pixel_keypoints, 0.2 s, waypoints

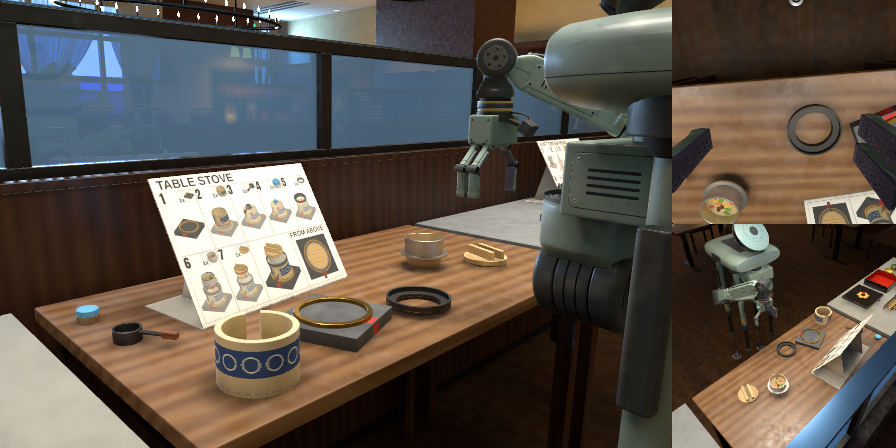R 292 -57 1039, 0 98 21, -78 13 -62, 120. Base. Camera 396, 0 -98 -21

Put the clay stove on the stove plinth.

R655358500673449501627459498 B527537513
